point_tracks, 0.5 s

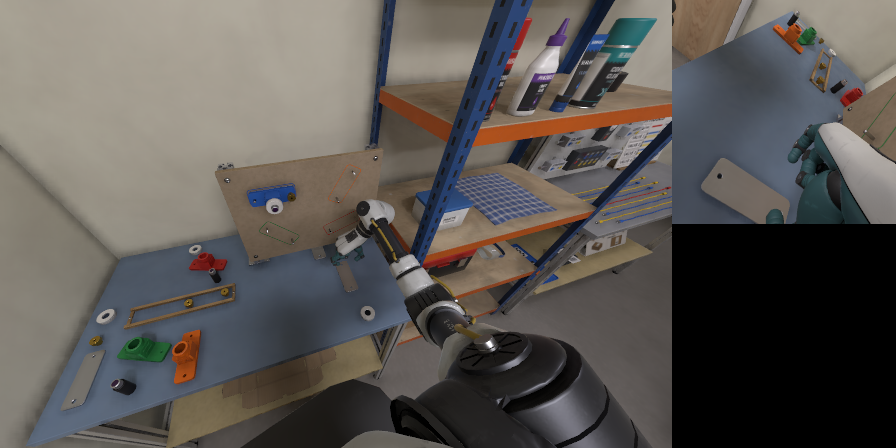R 40 138 798, -1 72 69, -95 20 -23, 35, tips 15 13 110, 15 81 112, 6 44 74, -10 40 66, -22 39 59. Base. Head -30 42. Camera 1544, 0 -74 -67
0: (348.1, 239.1, 0.715)
1: (353.5, 259.9, 0.804)
2: (339.0, 263.6, 0.792)
3: (0.015, 0.013, 0.110)
4: (0.015, 0.081, 0.112)
5: (0.006, 0.044, 0.074)
6: (-0.010, 0.040, 0.066)
7: (-0.022, 0.039, 0.059)
base: (0.000, 0.000, 0.000)
head: (-0.521, 0.732)

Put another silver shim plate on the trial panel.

0: (347.2, 240.3, 0.723)
1: (353.1, 261.5, 0.810)
2: (338.7, 265.2, 0.798)
3: (0.015, 0.013, 0.111)
4: (0.015, 0.081, 0.111)
5: (0.006, 0.043, 0.074)
